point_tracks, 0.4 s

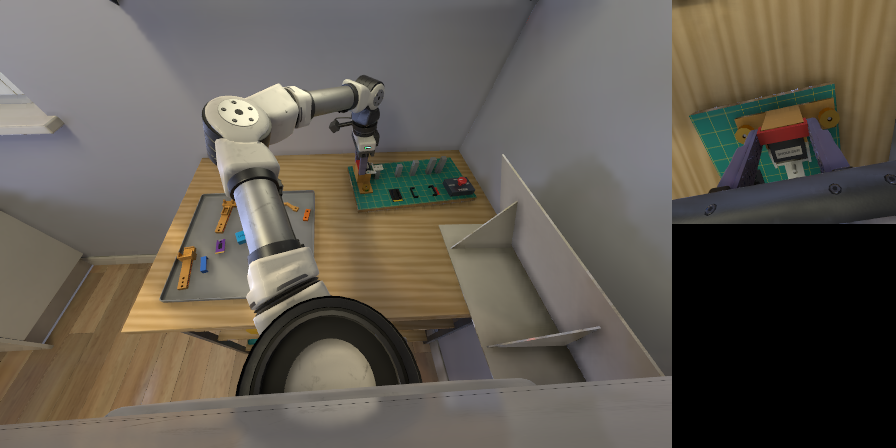R 80 -194 736, 0 58 81, -14 -81 58, 50. Base. Head -3 54. Camera 571, 0 -58 -81
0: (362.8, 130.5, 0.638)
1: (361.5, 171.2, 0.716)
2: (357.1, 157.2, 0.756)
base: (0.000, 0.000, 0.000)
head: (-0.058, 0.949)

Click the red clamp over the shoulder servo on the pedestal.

0: (362.4, 135.4, 0.651)
1: (360.8, 173.9, 0.731)
2: (357.1, 161.9, 0.766)
